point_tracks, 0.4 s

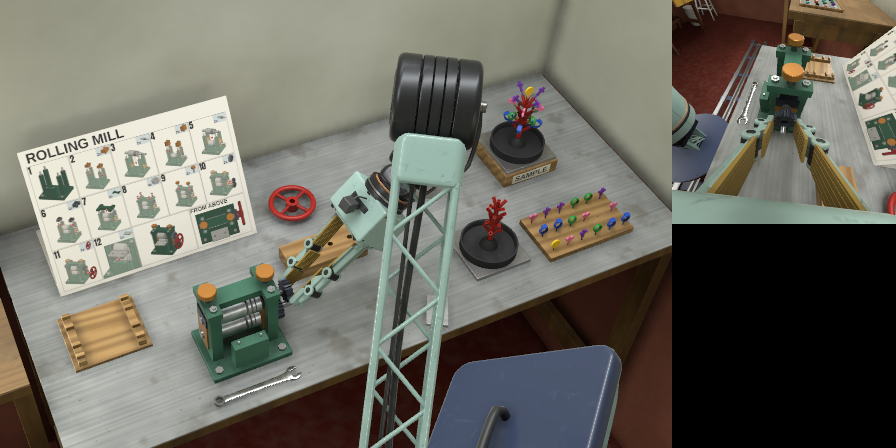R -73 116 1917, -66 69 29, -44 -68 59, 39. Base. Camera 1611, 4 -67 -74
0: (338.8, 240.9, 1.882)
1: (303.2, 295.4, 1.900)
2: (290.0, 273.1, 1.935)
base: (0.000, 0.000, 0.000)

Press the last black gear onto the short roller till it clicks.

0: (334.9, 241.4, 1.879)
1: (298.4, 294.4, 1.900)
2: (287.2, 275.4, 1.929)
